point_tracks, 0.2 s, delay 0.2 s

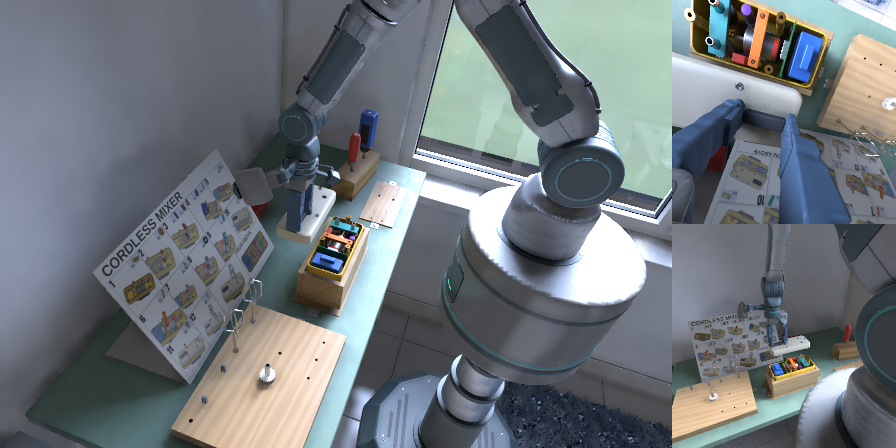R -92 -1 1053, -12 79 60, -31 55 -78, 49. Base. Camera 1661, 10 -75 -66
0: (297.4, 176.9, 0.981)
1: (299.5, 214.6, 1.080)
2: (287.7, 231.4, 1.027)
base: (0.000, 0.000, 0.000)

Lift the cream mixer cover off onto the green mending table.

0: (286.7, 202.2, 1.043)
1: (288.5, 236.5, 1.139)
2: (278.5, 251.1, 1.093)
